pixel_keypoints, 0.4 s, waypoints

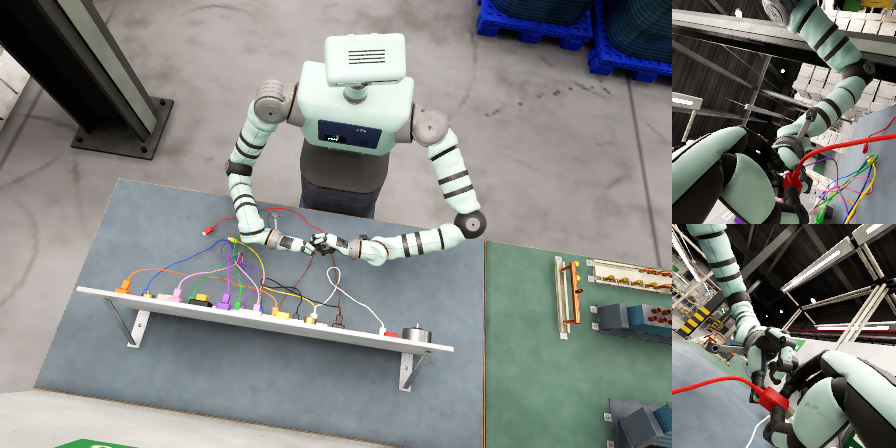R -73 91 1179, 65 43 63, 67 8 -74, 2, tips 14 27 91, 16 47 92, 5 38 53. L -70 76 1181, -83 34 44, 55 59 58, 12, tips 14 -22 90, 15 -57 91, 5 -36 61. Base. Camera 1290, 6 -35 -93

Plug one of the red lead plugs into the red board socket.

R449519500475541497477542503t502521487i505479481m500500500 L507517506477538502473533507t501496501i501507501m500500501 B500500500
